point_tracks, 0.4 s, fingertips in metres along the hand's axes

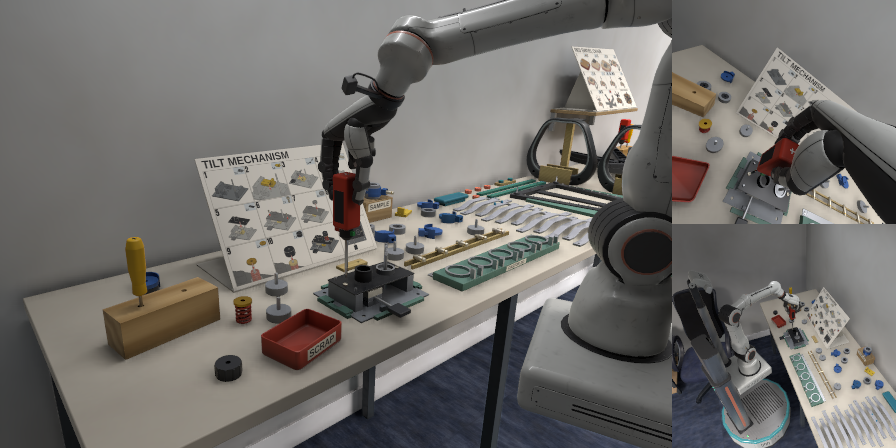R 20 -64 939, -1 96 29, -61 -24 76, 35, tips 17 36 177, 34 91 178, 9 95 179, -14 60 79, -31 59 72. Base. Camera 476, 1 -95 -31
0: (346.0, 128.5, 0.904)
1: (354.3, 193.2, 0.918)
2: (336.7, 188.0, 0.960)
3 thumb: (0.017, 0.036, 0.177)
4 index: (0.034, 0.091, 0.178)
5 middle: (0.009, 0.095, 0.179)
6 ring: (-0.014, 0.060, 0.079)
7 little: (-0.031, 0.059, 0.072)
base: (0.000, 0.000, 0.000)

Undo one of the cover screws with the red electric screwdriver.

0: (346.1, 126.7, 0.903)
1: (352.2, 190.7, 0.922)
2: (339.1, 187.1, 0.953)
3 thumb: (0.023, 0.074, 0.164)
4 index: (0.031, 0.072, 0.172)
5 middle: (0.008, 0.076, 0.171)
6 ring: (-0.014, 0.061, 0.079)
7 little: (-0.030, 0.059, 0.073)
